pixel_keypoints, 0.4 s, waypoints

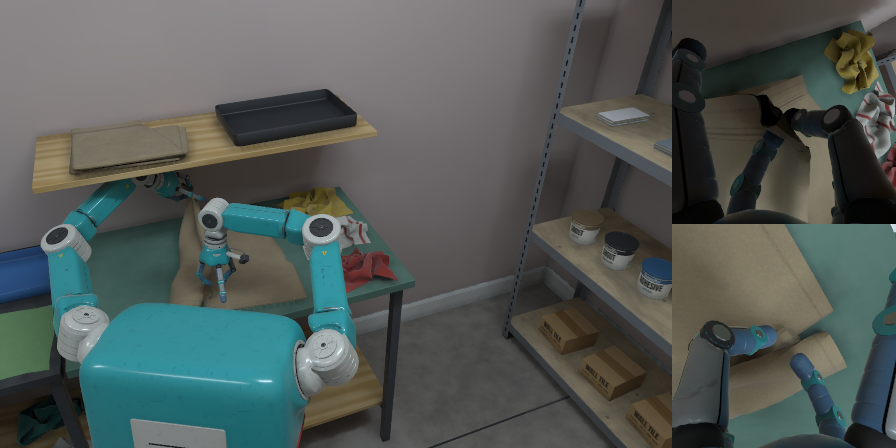R -329 158 1556, -10 85 51, -92 12 -37, 20, tips 0 -17 121, 93 0 111, 0 16 120, -93 0 111. L -467 -105 1804, 53 20 82, 41 -91 -5, 0, tips 0 8 121, 75 0 122, 0 -5 119, -75 0 122. Base. Camera 1858, 0 -83 -55

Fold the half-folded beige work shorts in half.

R380530500389582501371586499t500495503i504500497m500505503r496500497 L324435500t500489493i501500499m500514491 B500500500
